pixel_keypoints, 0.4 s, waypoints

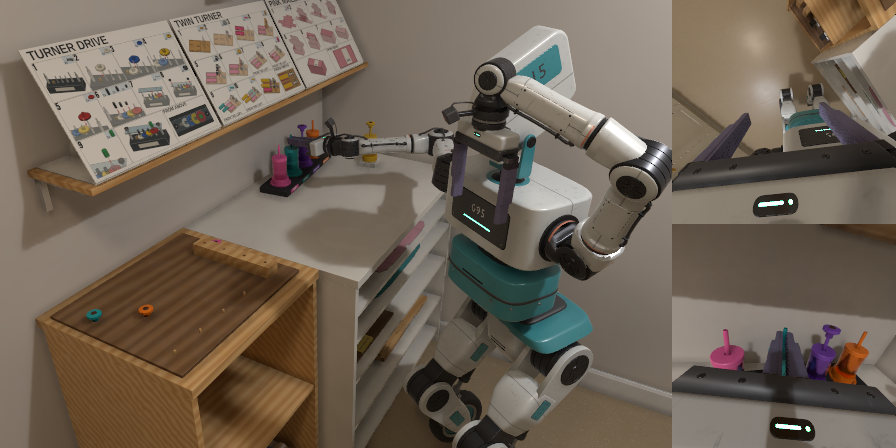R -156 -299 2054, -78 -18 60, 62 -37 69, 6. L 289 -42 1174, 0 88 48, -45 -43 78, 128. Base. Camera 876, 0 -88 -48

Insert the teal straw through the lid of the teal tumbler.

R481381501450380496461374506 L647385500
